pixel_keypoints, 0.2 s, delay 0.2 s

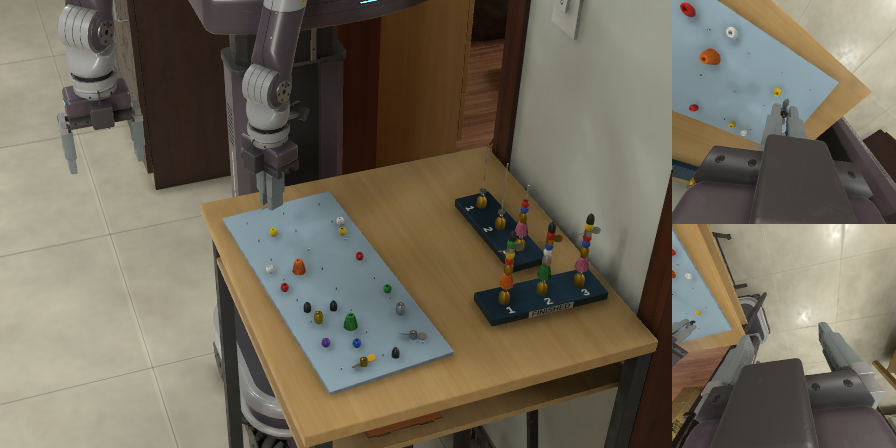R -362 -105 1651, -1 80 60, -94 20 -28, 94. L -112 -44 1821, -1 80 60, -70 -43 57, 11. Camera 1937, 1 -80 -60

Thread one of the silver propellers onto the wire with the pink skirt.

R261299500306389500234409500 L492355482485441481499447485
